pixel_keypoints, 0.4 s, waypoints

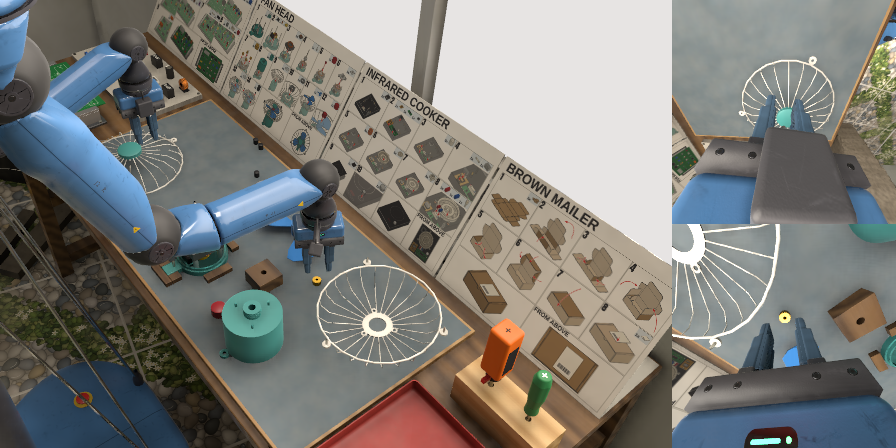R -37 80 1437, -3 72 70, -99 8 -13, 32. L -427 -200 1596, -3 72 70, -86 34 -38, 24. Base. Camera 1131, 3 -72 -70

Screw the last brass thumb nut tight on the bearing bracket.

R480517522491577520467580520 L302298500 B500500500
